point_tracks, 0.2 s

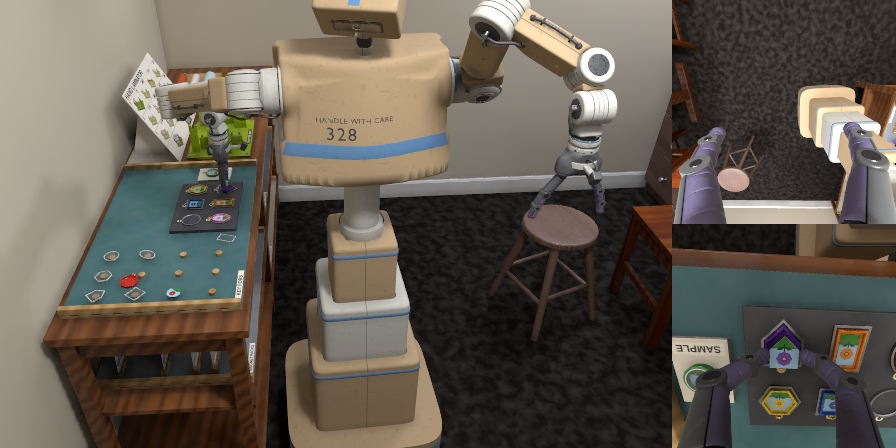R -360 -137 1959, 3 82 57, 6 57 -82, 30, tips 0 -23 146, 0 23 147. L 491 -30 1284, 1 81 58, -99 7 -8, 126, tips 0 75 146, 0 -74 147. Base. Camera 1070, -1 -82 -58
0: (219.0, 147.8, 1.891)
1: (224.7, 176.9, 1.980)
2: (223.3, 184.8, 1.938)
3: (0.000, -0.023, 0.146)
4: (0.000, 0.023, 0.147)
10: (578.3, 159.6, 1.214)
11: (532.7, 211.4, 1.278)
12: (598.9, 206.5, 1.290)
13: (0.000, 0.075, 0.146)
14: (0.000, -0.074, 0.147)
base: (0.000, 0.000, 0.000)

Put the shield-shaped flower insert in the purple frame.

0: (219.3, 148.5, 1.894)
1: (224.7, 177.6, 1.982)
2: (223.3, 185.1, 1.943)
3: (0.000, -0.022, 0.146)
4: (0.000, 0.021, 0.146)
10: (578.3, 159.6, 1.214)
11: (532.7, 211.5, 1.278)
12: (598.9, 206.6, 1.289)
